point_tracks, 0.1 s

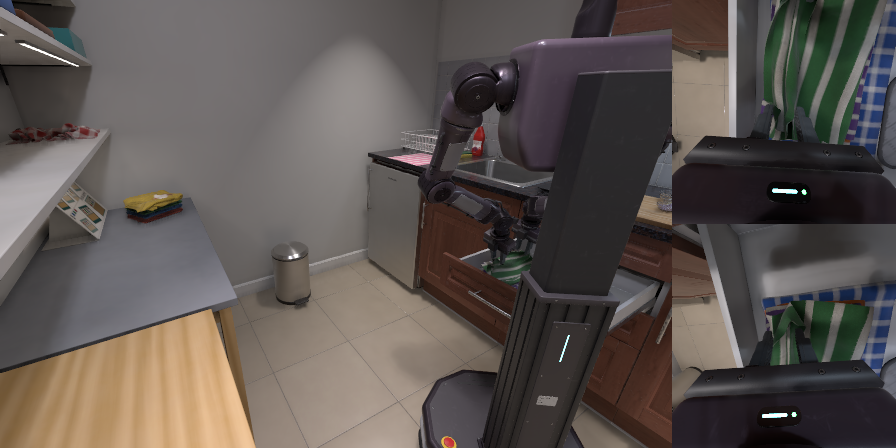R 797 107 1377, 11 82 56, 46 46 -76, 32. L 658 138 1310, 26 75 61, 47 46 -75, 32. Base. Camera 1356, -2 -92 -39
0: (528.2, 225.2, 1.310)
1: (516.3, 245.0, 1.397)
2: (527.2, 251.3, 1.358)
10: (498.5, 235.7, 1.236)
11: (502.4, 260.4, 1.290)
12: (491.7, 253.6, 1.329)
base: (0.000, 0.000, 0.000)

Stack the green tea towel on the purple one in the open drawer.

0: (526.6, 224.6, 1.315)
1: (514.8, 244.3, 1.403)
2: (525.6, 250.6, 1.364)
10: (496.9, 234.9, 1.242)
11: (500.9, 259.6, 1.296)
12: (490.2, 252.8, 1.335)
